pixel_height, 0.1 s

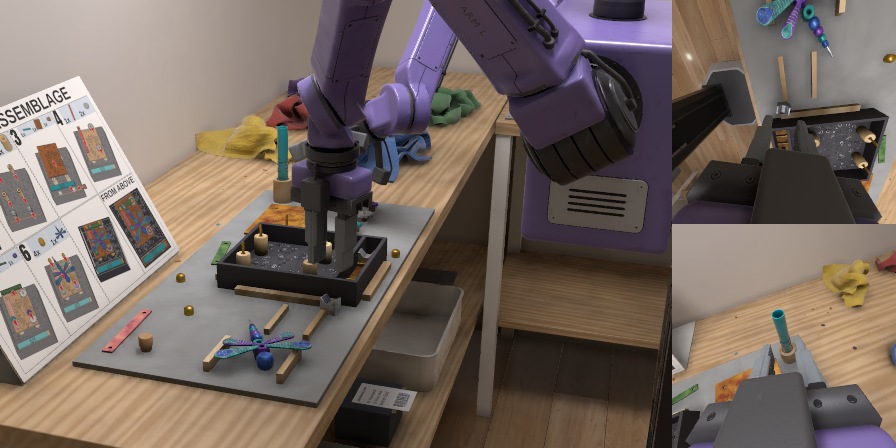R -47 489 1603, -75 46 46, 52 0 85, 32. L -1 508 1192, 0 100 0, -82 0 57, 33. Base. Camera 597, 0 36 93, 100 -1 0

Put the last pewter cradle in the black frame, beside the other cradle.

R304148109 L329256088500497500500 B500500500
